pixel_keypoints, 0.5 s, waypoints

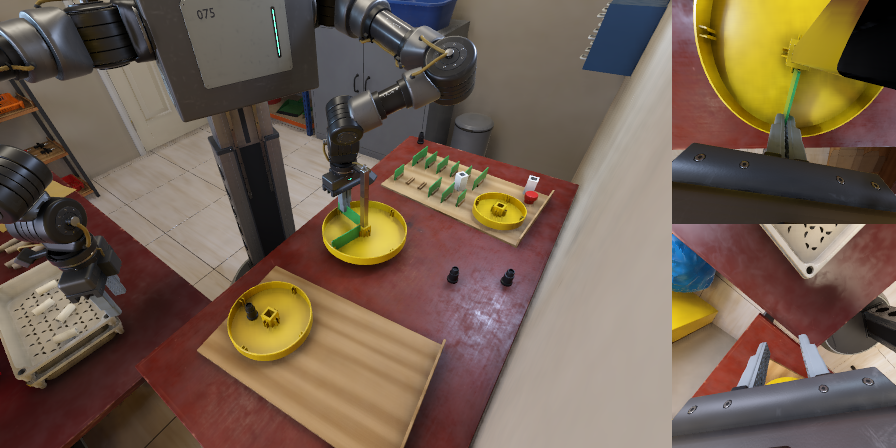R -428 147 652, 5 74 67, -29 -64 72, 42. L 25 -50 950, 5 73 68, -79 44 -43, 2. Base. Camera 679, -5 -73 -68

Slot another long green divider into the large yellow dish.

R246550500 L507424507506479509510476505 B500500500
